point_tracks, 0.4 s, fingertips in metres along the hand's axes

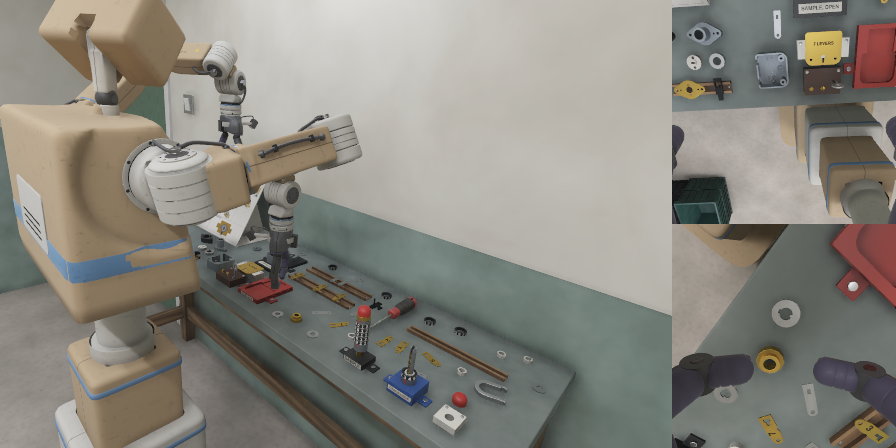R -142 150 1025, -7 95 31, 12 -30 95, 34, tips 0 -26 130, 0 25 131. L -309 -169 1194, -8 95 32, 71 27 -65, 126, tips 0 75 146, 0 -74 147. Base. Camera 569, 7 -95 -32
0: (280.2, 237.7, 0.987)
1: (276.0, 287.0, 0.999)
2: (281.3, 277.6, 1.050)
3 thumb: (0.000, -0.026, 0.130)
4 index: (0.000, 0.025, 0.131)
10: (229.8, 123.9, 1.156)
11: (244.0, 170.3, 1.147)
12: (217.1, 161.3, 1.242)
13 thumb: (0.000, 0.075, 0.146)
14 index: (0.000, -0.074, 0.147)
base: (0.000, 0.000, 0.000)

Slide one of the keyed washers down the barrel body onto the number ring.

0: (279.4, 255.6, 1.002)
1: (275.3, 303.8, 1.015)
2: (280.5, 293.7, 1.065)
10: (230.1, 123.9, 1.156)
11: (244.3, 170.3, 1.146)
12: (217.3, 161.2, 1.241)
